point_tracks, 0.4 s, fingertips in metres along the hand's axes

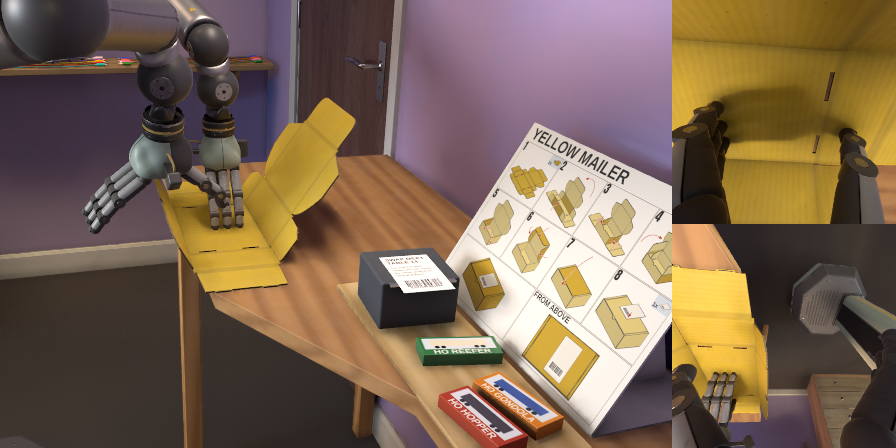R -275 -11 1195, -16 82 54, -89 12 -45, 126, tips 0 -102 125, 23 102 129, 0 102 129, -23 102 129. L -224 -34 1494, -3 92 38, -30 -37 88, 126, tips 0 76 145, 23 -74 146, 0 -74 146, -23 -74 147. Base. Camera 1386, 5 -92 -38
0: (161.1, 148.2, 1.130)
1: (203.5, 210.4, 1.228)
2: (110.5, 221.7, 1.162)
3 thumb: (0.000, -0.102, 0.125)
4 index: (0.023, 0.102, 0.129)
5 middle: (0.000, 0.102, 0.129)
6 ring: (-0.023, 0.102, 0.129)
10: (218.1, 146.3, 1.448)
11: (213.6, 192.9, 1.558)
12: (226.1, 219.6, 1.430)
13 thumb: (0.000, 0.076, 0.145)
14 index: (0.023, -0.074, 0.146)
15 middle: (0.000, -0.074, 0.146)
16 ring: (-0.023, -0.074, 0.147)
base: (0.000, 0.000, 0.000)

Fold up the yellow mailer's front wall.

0: (221.6, 160.0, 1.141)
1: (252.5, 226.3, 1.234)
2: (161.4, 225.7, 1.172)
3 thumb: (0.000, -0.103, 0.125)
5 middle: (0.000, 0.102, 0.128)
10: (203.4, 152.9, 1.444)
11: (200.5, 200.2, 1.550)
12: (209.1, 225.6, 1.429)
13 thumb: (0.000, 0.064, 0.149)
14 index: (0.023, -0.069, 0.149)
15 middle: (0.000, -0.069, 0.148)
16 ring: (-0.023, -0.072, 0.148)
